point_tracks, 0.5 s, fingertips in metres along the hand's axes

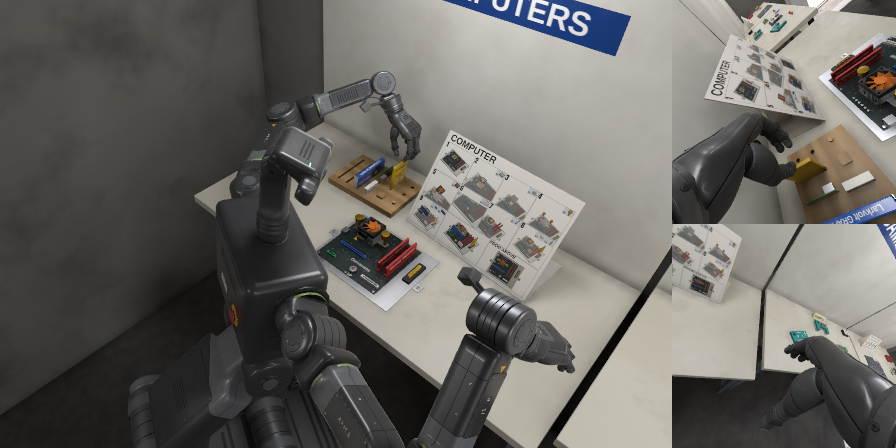R 311 235 880, -1 72 69, 93 -25 27, 96, tips 15 -12 123, 21 106 124, 4 106 125, -13 107 122, -28 104 102. L 200 -211 1604, -2 73 68, -75 -46 48, 21, tips 15 -29 125, 24 -64 126, 6 -65 125, -9 -40 66, -22 -40 60. Base. Camera 1110, 1 -72 -69
0: (541.3, 320.9, 0.797)
1: (491.8, 375.0, 0.864)
2: (549.7, 352.7, 0.896)
3 thumb: (0.015, -0.012, 0.123)
4 index: (0.021, 0.106, 0.124)
5 middle: (0.004, 0.106, 0.125)
6 ring: (-0.013, 0.107, 0.122)
7 little: (-0.028, 0.104, 0.102)
10: (405.0, 119.7, 1.523)
11: (395.5, 151.2, 1.614)
12: (406.2, 156.5, 1.595)
13 thumb: (0.015, -0.029, 0.125)
14 index: (0.024, -0.064, 0.126)
15 middle: (0.006, -0.065, 0.125)
16 ring: (-0.009, -0.040, 0.066)
17 little: (-0.022, -0.040, 0.060)
base: (0.000, 0.000, 0.000)

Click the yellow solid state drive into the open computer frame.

0: (541.2, 320.9, 0.797)
1: (491.7, 375.0, 0.864)
2: (549.7, 352.6, 0.896)
10: (404.9, 121.4, 1.546)
11: (395.3, 151.9, 1.639)
12: (405.9, 157.2, 1.620)
15 middle: (0.006, -0.065, 0.126)
16 ring: (-0.009, -0.040, 0.065)
